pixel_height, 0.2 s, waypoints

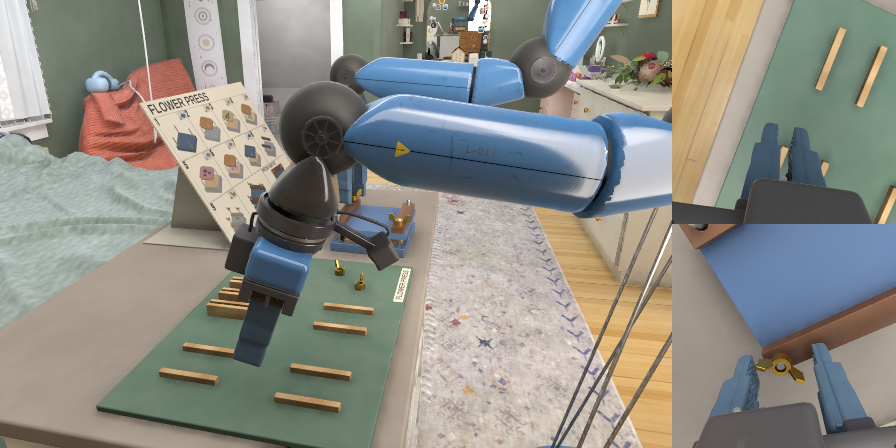R 25 288 924, 0 100 0, -54 0 -84, 46. L -87 279 404, -35 94 2, 5 0 100, 11. Base. Camera 362, -1 36 93, 100 2 0

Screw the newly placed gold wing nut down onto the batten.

R351192074500500500465 B500500500
